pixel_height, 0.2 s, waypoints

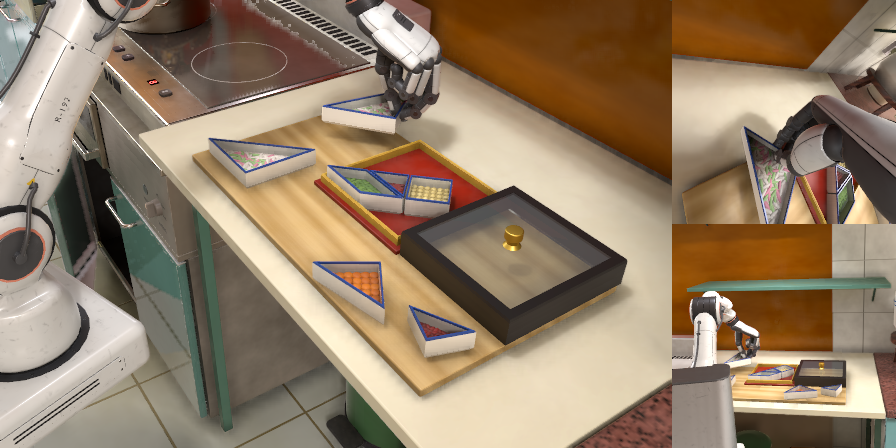R 121 628 1206, -6 100 2, 95 7 -30, 0, tips 21 57 175, 32 76 177, 7 76 177, -14 58 83, -30 58 75. Base. Camera 709, 0 59 81, 100 -1 0

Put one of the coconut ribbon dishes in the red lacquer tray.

R406107101501496500500t505532486i497485493m500486493r500501497l500501498 B500500500
